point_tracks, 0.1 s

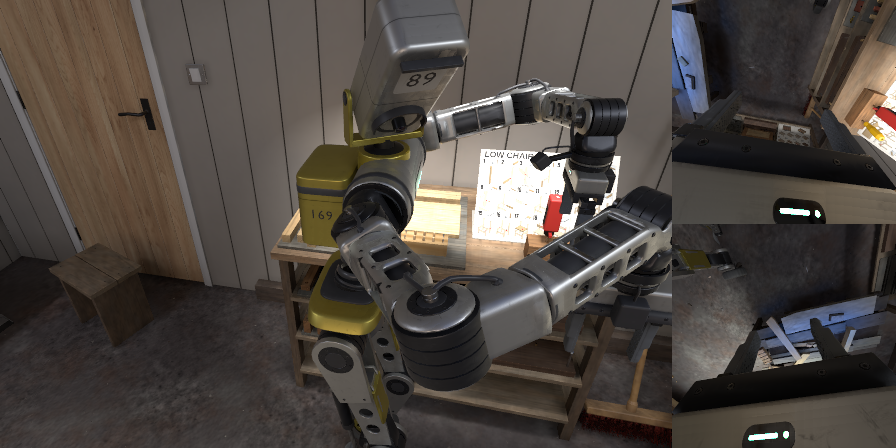R 370 170 612, 4 85 53, 96 10 -25, 70. L 449 -1 840, 5 85 53, 26 -52 81, 110. Base. Camera 1620, -4 -85 -53
0: (627.1, 277.9, 0.549)
1: (565.3, 339.7, 0.623)
2: (637.2, 350.8, 0.601)
10: (586.3, 165.2, 0.776)
11: (564.5, 206.0, 0.892)
12: (576.4, 241.7, 0.787)
base: (0.000, 0.000, 0.000)

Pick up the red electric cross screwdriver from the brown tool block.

0: (628.1, 277.1, 0.550)
1: (566.3, 339.0, 0.625)
2: (638.1, 350.1, 0.602)
10: (586.5, 165.0, 0.777)
11: (564.7, 205.8, 0.894)
12: (576.6, 241.4, 0.788)
base: (0.000, 0.000, 0.070)
